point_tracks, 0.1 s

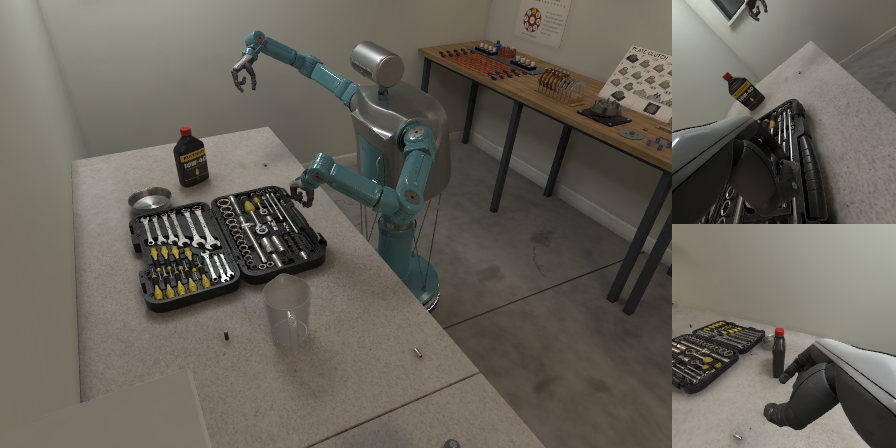R -358 -548 1938, 31 95 2, -86 29 -42, 21, tips 15 22 124, 15 72 125, 6 44 74. L -113 -61 1583, -3 79 62, 72 44 -53, 0, tips 18 -35 106, 19 -56 108, 7 -43 65. Base. Camera 1807, 1 -82 -57
0: (237.0, 58.8, 1.936)
1: (251.0, 86.4, 1.946)
2: (241.6, 88.1, 1.929)
3: (0.015, 0.022, 0.124)
4: (0.015, 0.072, 0.125)
5: (0.006, 0.044, 0.074)
10: (300.1, 173.4, 1.509)
11: (302.9, 205.7, 1.578)
12: (298.7, 203.1, 1.588)
13: (0.018, -0.035, 0.106)
14: (0.019, -0.056, 0.108)
15: (0.007, -0.043, 0.065)
base: (0.000, 0.000, 0.000)

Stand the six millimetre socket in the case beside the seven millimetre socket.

0: (237.0, 58.9, 1.936)
1: (251.0, 86.4, 1.946)
2: (241.6, 88.1, 1.929)
4: (0.015, 0.071, 0.125)
10: (291.1, 168.9, 1.545)
11: (295.3, 200.1, 1.616)
12: (291.9, 197.4, 1.628)
13: (0.018, -0.037, 0.104)
14: (0.019, -0.053, 0.106)
